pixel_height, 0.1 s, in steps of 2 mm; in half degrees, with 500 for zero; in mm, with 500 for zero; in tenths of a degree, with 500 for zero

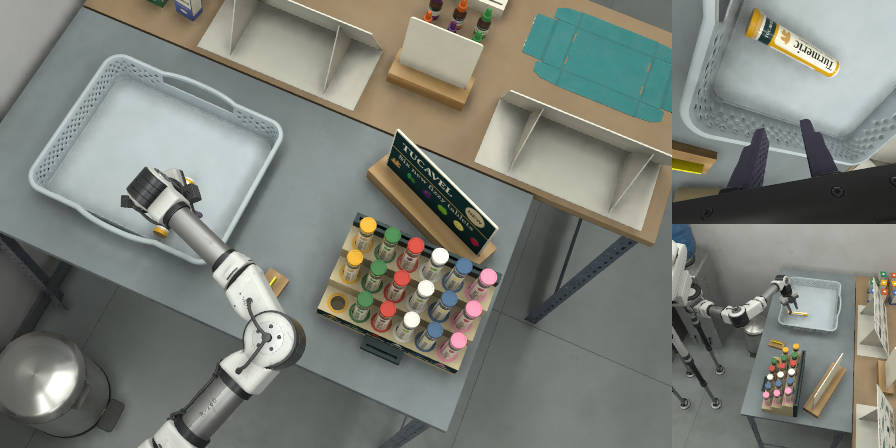R -191 1500 627, 23 94 26, -33 -18 93, 35. Base. Camera 2494, 7 93 37, 100 -7 0

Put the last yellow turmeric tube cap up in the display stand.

R186204495497480496500 B500500500
